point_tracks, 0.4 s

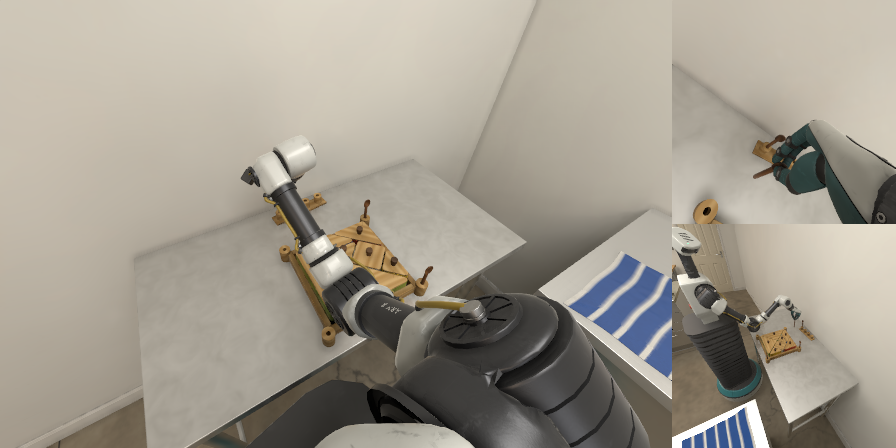R -149 -71 767, 0 67 75, -50 -65 58, 0, tips 15 38 124, 25 52 125, 6 54 125, -10 43 55, -22 42 51. Base. Head -40 46. Camera 1530, 0 -69 -72
0: (275.1, 162.1, 0.678)
1: (283.3, 199.8, 0.762)
2: (280.5, 195.5, 0.773)
3: (0.015, 0.038, 0.124)
4: (0.025, 0.052, 0.125)
5: (0.006, 0.054, 0.125)
6: (-0.010, 0.043, 0.055)
7: (-0.022, 0.042, 0.051)
base: (0.000, 0.000, 0.000)
head: (-0.698, 0.803)

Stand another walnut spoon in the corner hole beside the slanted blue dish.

0: (269.6, 186.1, 0.628)
1: (278.8, 223.5, 0.712)
2: (276.4, 218.4, 0.724)
3: (0.016, 0.046, 0.121)
4: (0.023, 0.047, 0.124)
5: (0.006, 0.049, 0.123)
6: (-0.010, 0.044, 0.055)
